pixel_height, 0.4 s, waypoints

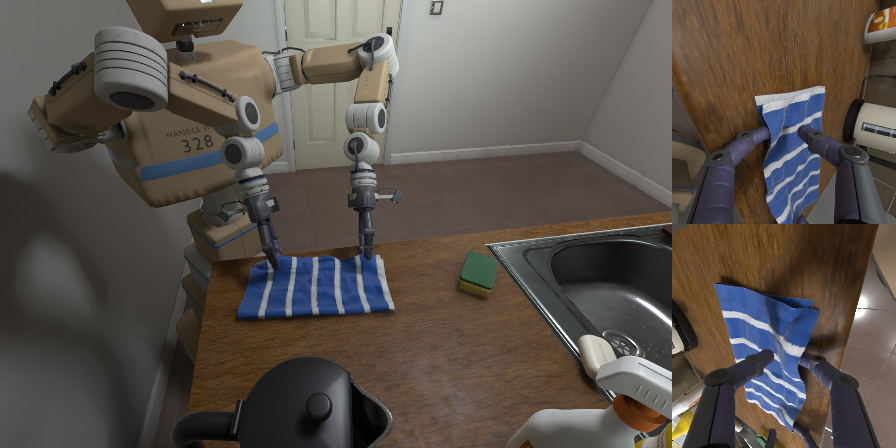R -123 508 505, 27 85 -46, -6 49 87, 22, tips 0 -20 146, 0 19 147. L 74 507 530, 4 72 -70, 5 -70 -72, 32, tips 0 24 146, 0 -25 147. Camera 540, 1 63 78, 100 -1 0

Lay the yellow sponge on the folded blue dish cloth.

R275250047507499499501t500500500i500500500 L365241051500500500499t500501501i500501500
